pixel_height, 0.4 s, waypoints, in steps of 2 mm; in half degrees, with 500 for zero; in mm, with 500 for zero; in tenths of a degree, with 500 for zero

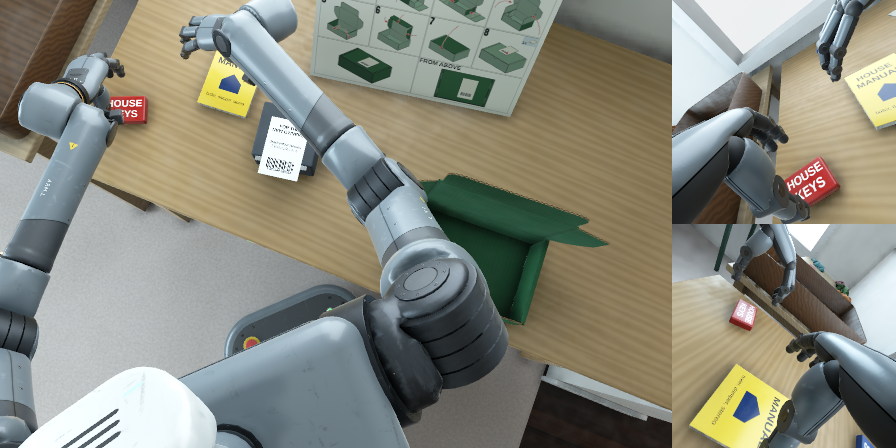R -218 1032 482, -4 100 0, -95 -4 32, 96, tips 17 -24 116, 30 117 117, 6 119 118, -19 118 114. L -422 1026 412, 0 100 0, 1 0 -100, 75, tips 16 -1 124, 28 -93 125, 6 -92 125, -17 -93 121. Base. Camera 1888, 0 99 16, 100 0 0

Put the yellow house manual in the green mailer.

R229077390500497500500t500499500i500501500m500500500r500500500 L124106395500500500501t500500500i500499500m500500500r500500500 B500500500
